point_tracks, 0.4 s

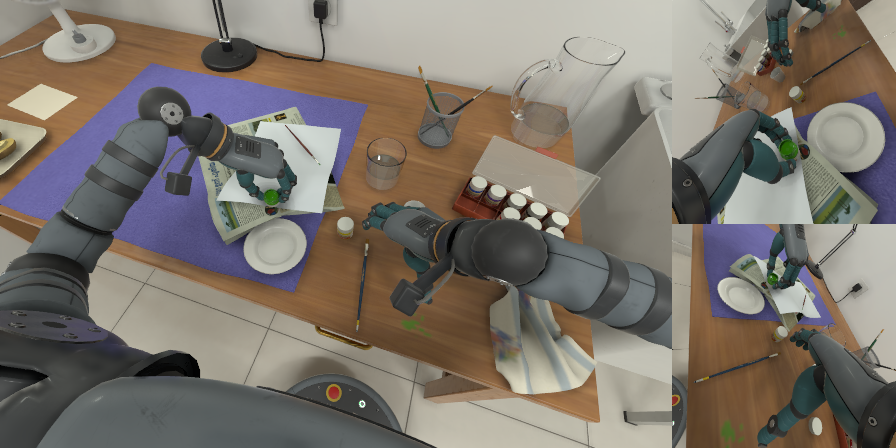R 97 59 497, 0 52 85, -52 -73 45, 96, tips 15 -30 113, 21 123 113, 4 123 114, -13 124 111, -28 118 91. L -123 -56 577, 0 46 89, -100 8 -4, 22, tips 14 -28 124, 23 -66 126, 6 -64 125, -10 -42 59, -22 -40 53. Camera 1281, 0 -53 -85
0: (409.1, 220.2, 0.395)
1: (416.6, 288.2, 0.471)
2: (373.7, 232.8, 0.524)
3: (0.015, -0.030, 0.113)
4: (0.021, 0.123, 0.113)
5: (0.004, 0.123, 0.114)
6: (-0.013, 0.124, 0.111)
7: (-0.028, 0.118, 0.091)
10: (255.8, 151.6, 0.470)
11: (259.1, 194.4, 0.576)
12: (281.5, 192.7, 0.578)
13: (0.014, -0.028, 0.124)
14: (0.023, -0.066, 0.126)
15: (0.006, -0.064, 0.125)
16: (-0.010, -0.042, 0.059)
17: (-0.022, -0.040, 0.053)

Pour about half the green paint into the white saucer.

0: (409.0, 220.2, 0.395)
1: (416.5, 288.3, 0.471)
2: (373.6, 232.8, 0.523)
3: (0.015, -0.030, 0.112)
6: (-0.012, 0.124, 0.111)
7: (-0.029, 0.120, 0.090)
10: (255.8, 151.5, 0.470)
11: (262.9, 194.1, 0.576)
12: (277.6, 193.0, 0.577)
13: (0.015, -0.034, 0.124)
14: (0.023, -0.062, 0.125)
15: (0.006, -0.062, 0.125)
16: (-0.010, -0.042, 0.058)
17: (-0.021, -0.040, 0.054)
